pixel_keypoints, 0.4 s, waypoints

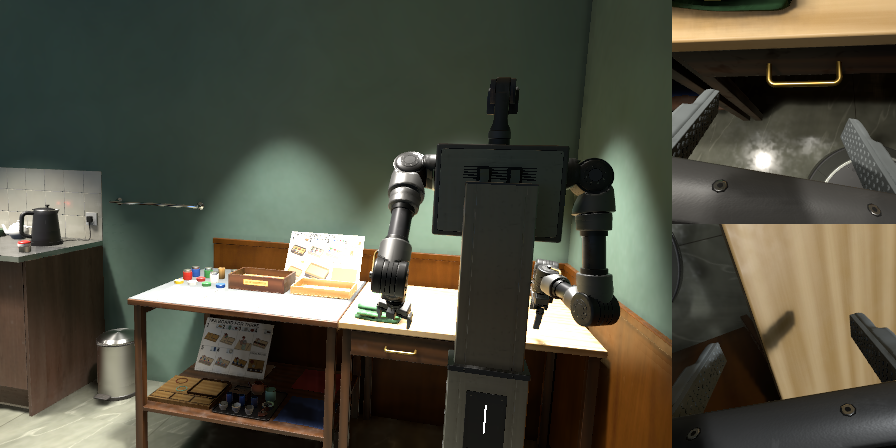R 744 344 1743, 1 88 48, 25 -47 85, 106. L 218 361 1743, 6 68 73, 89 30 -35, 104. Base. Camera 1423, 3 -99 -12

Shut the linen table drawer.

R702597499698654497694619502 L557605498573638501537630491 B500500500
